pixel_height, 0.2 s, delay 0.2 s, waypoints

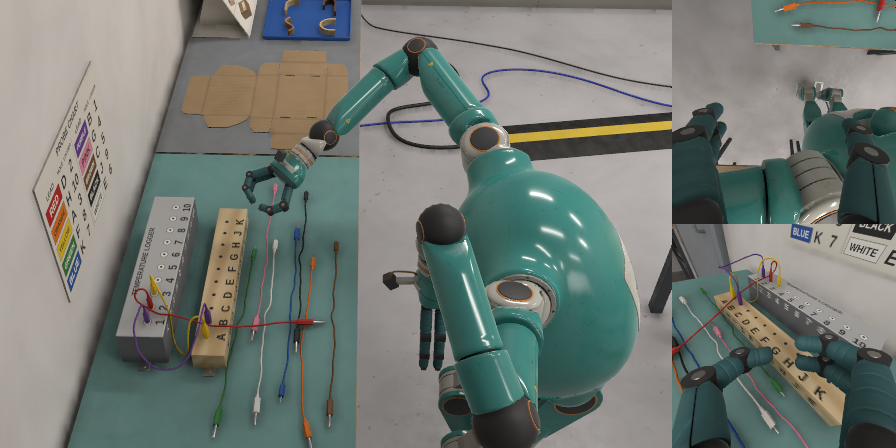R -186 1290 1431, -69 41 -60, -70 -16 70, 21, tips 0 -20 129, 12 18 131, -12 19 131. L 161 1099 912, 0 100 1, 4 -1 100, 126, tips 0 75 145, 12 -74 147, -12 -74 147. Base. Camera 1449, 0 69 73, 100 0 0

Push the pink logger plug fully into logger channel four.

R266172139549484459501t500500500i500500499m500500499 L428325350499500500500 B500500500
